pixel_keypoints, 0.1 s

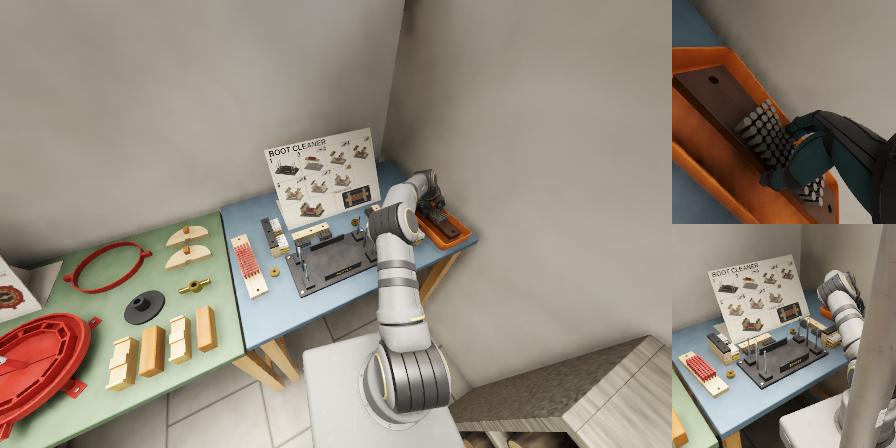R 371 -47 880, 3 72 70, 89 -34 31, 49, tips 12 8 104, 20 70 105, 4 70 105. Base. Camera 658, 0 -68 -74

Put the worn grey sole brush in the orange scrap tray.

R600451521586491522596484516t501531493i499485498m500484497 B500500500
